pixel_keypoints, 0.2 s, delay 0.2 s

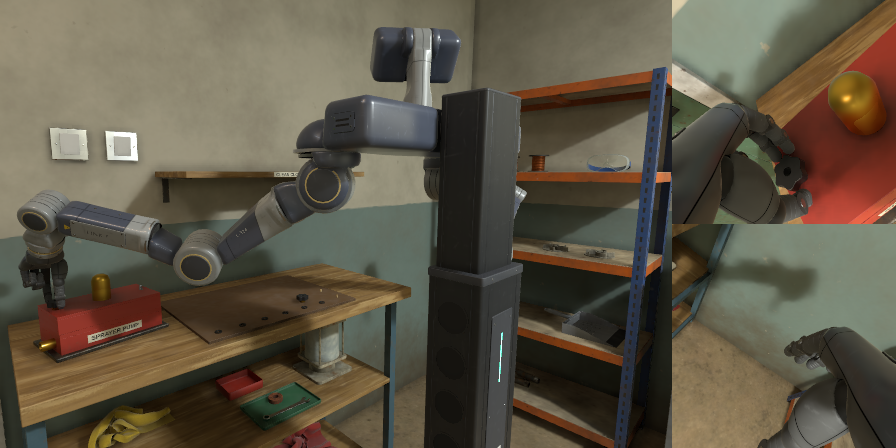R 531 93 1468, 0 99 13, -67 -10 74, 96, tips 15 -12 123, 21 106 124, 4 106 125, -13 107 122, -28 104 102. L -624 169 870, 0 99 13, 68 10 -73, 39, tips 20 -20 124, 23 -74 126, 5 -74 125, -10 -43 58, -22 -40 53. Base. Camera 398, 0 -99 -13

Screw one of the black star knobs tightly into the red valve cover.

R641488500 L216533501236611527207612477t496502501i501498500m501498500r500502506l501501504 B500500500
